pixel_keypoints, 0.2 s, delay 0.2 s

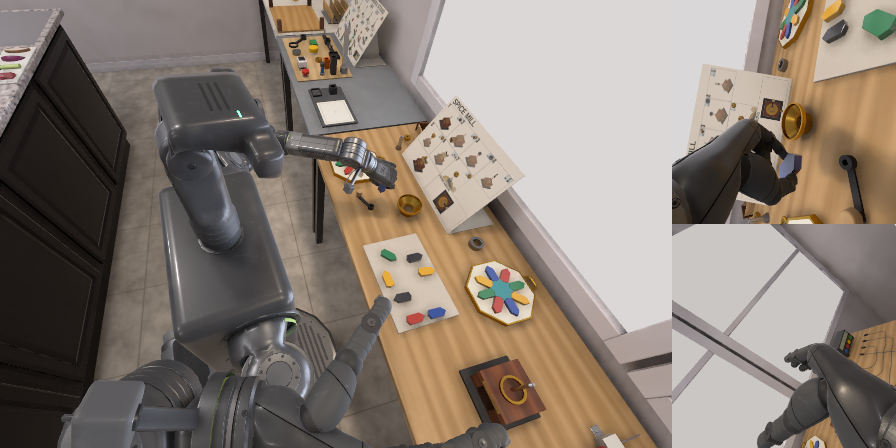R 74 115 241, 79 -48 37, 61 68 -41, 96, tips 15 -12 123, 21 106 124, 4 106 125, -13 107 122, -28 104 102. L 163 -136 1059, 10 14 98, -94 -30 14, 11, tips 15 -29 124, 16 -65 125, 7 -45 63, -10 -43 56, -22 -42 51. Base. Camera 1695, 6 -58 -82

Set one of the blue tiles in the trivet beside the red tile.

R466878500 L539404551531419544536420549t501490497i501511497m500501500r500500500l501501501 B500500500
